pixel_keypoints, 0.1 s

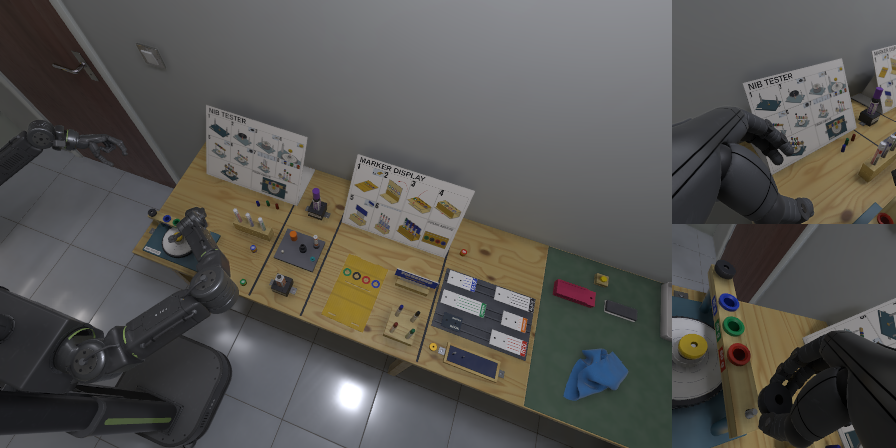R -486 6 1360, -1 44 90, -40 -82 40, 22, tips 13 20 104, 20 55 105, 4 54 105, -8 36 47, -18 35 43. L -712 -215 1255, 52 68 52, -58 73 -36, 41, tips 13 -13 105, 20 -66 106, 5 -66 105, -9 -34 55, -18 -32 50. Base. Camera 1382, 0 -44 -90

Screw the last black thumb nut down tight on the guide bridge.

R351477500364507502362497498t502522493i498488496m500491497r500499501l501499501 L250356500t500501500i500500500m500500500r500500500l500500500 B500500500
